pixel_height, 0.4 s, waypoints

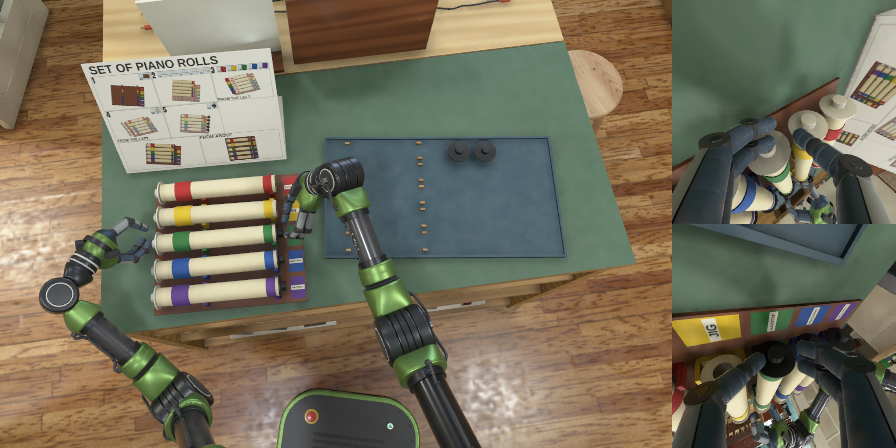R -117 1134 346, -44 75 -49, 36 -35 -86, 34, tips 0 -29 146, 12 22 146, -12 22 146. L -473 1144 326, 45 75 49, 10 -59 80, 18, tips 0 18 145, 12 -17 146, -12 -17 147. Base. Camera 1194, 0 95 30, 100 0 0

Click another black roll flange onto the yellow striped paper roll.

R324197119536473491494t500505500i500499500m500500500 L142235050500500500501t500499500i500500500m500500501 B500500500
